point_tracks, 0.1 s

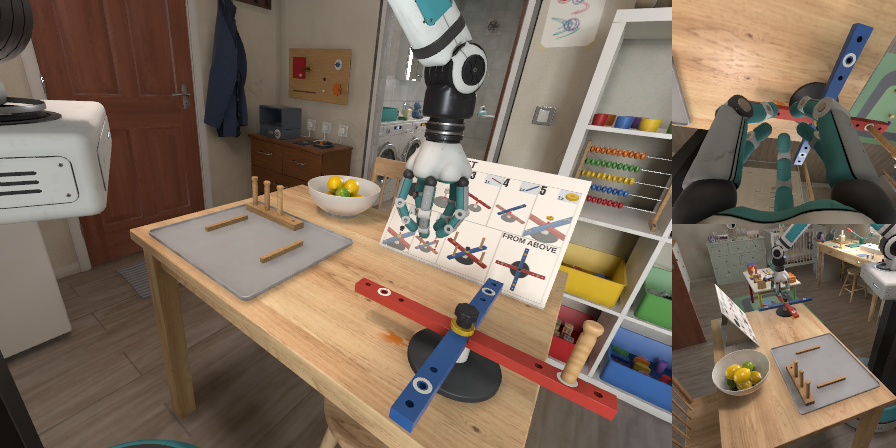R 165 3 581, -6 93 37, 16 37 -91, 33, tips 0 -25 146, 23 -7 147, 15 20 146, -14 19 147, -23 -7 146. Base. Camera 1175, 8 -91 -40
0: (438.7, 157.5, 0.537)
1: (420.9, 219.3, 0.606)
2: (433.5, 230.5, 0.557)
3: (0.000, -0.025, 0.146)
4: (0.023, -0.007, 0.147)
5: (0.015, 0.020, 0.146)
6: (-0.014, 0.019, 0.147)
7: (-0.023, -0.007, 0.146)
base: (0.000, 0.000, 0.000)

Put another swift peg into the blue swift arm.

0: (413.2, 152.0, 0.575)
1: (398.9, 210.4, 0.645)
2: (408.9, 220.4, 0.596)
4: (0.023, -0.007, 0.146)
